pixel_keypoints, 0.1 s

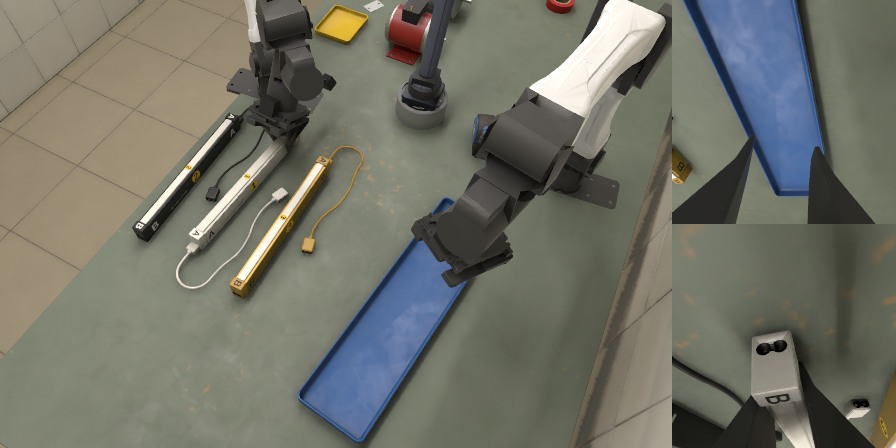R -98 -155 1068, -24 80 55, 85 44 -28, 22. L 179 48 776, -26 55 79, 48 79 -39, 42. Camera 826, 0 -54 -84

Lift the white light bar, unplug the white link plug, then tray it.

R461279491441363488454373491
